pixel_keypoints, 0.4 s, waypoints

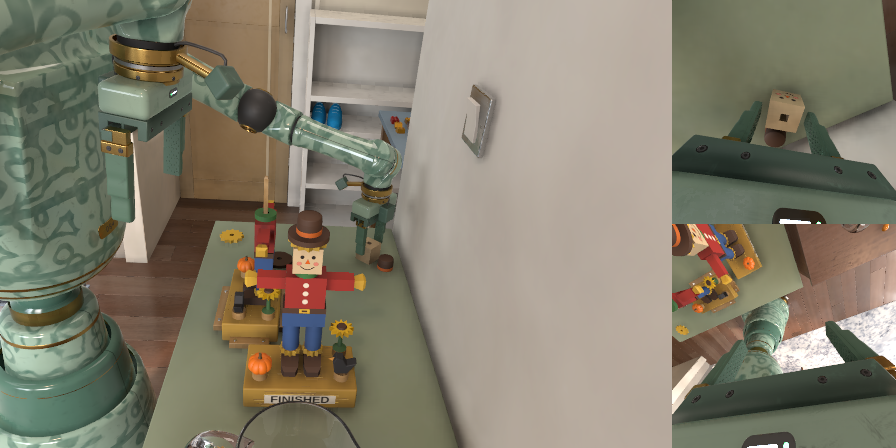R -202 -43 547, -17 86 48, -12 47 -87, 110. L 78 46 1172, -8 87 48, 64 -32 70, 60. Base. Camera 635, 8 -87 -48

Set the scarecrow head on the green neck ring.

R314276501339408501287481501 L537463503539525495525537510 B500500500
